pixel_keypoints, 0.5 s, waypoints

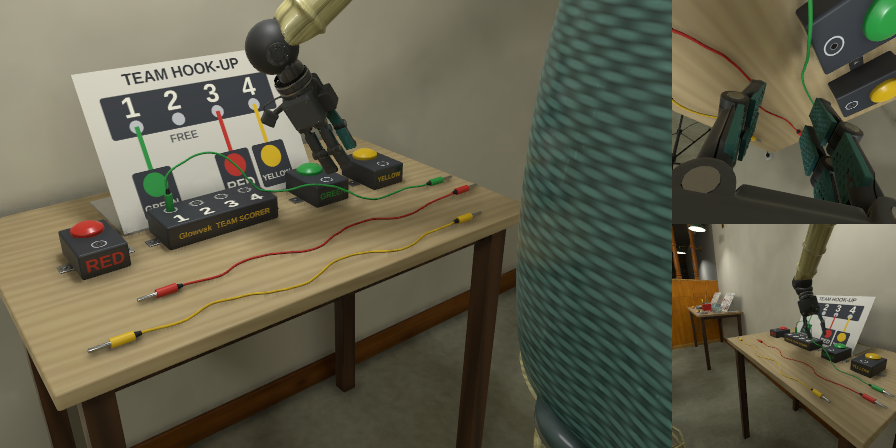R 4 -130 1158, 46 67 59, 14 -71 70, 46. Camera 513, -1 -90 -43

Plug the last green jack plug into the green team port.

R533332586583385581569362581
